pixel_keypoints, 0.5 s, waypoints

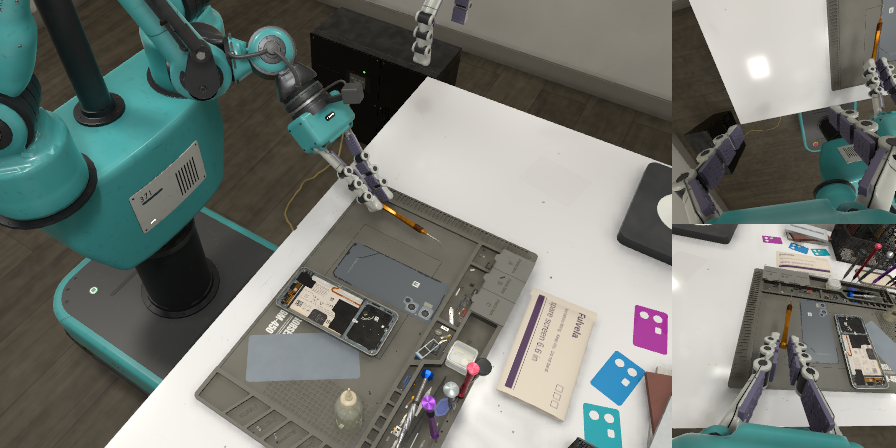R 60 -44 853, 60 78 20, -63 61 -48, 13. L 160 -279 864, 1 62 78, -54 66 -52, 116. Camera 704, -1 -62 -78

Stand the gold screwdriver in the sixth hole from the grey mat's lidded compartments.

R535334295585450320571462337 L615126500
